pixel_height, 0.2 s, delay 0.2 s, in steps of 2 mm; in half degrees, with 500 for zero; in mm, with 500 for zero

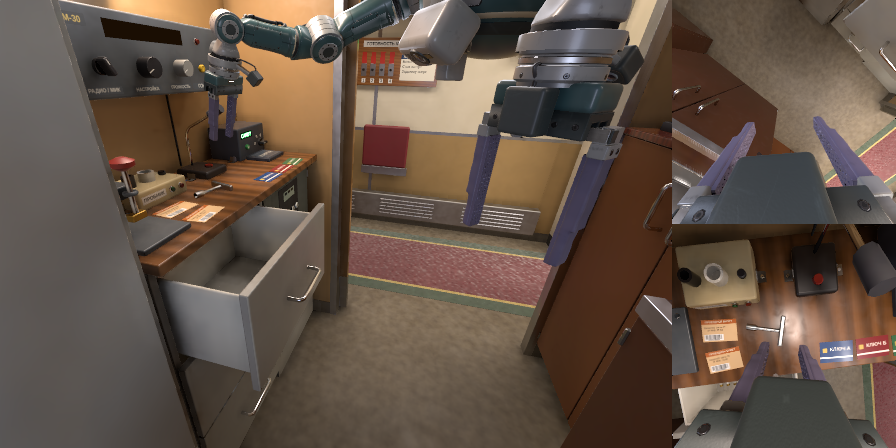R -280 142 782, -23 97 12, 46 0 89, 40. L 180 142 277, 0 100 0, -49 0 87, 80. Camera 1090, 1 44 90, 100 -2 0

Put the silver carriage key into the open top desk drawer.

R223149453500500500500 L499264453
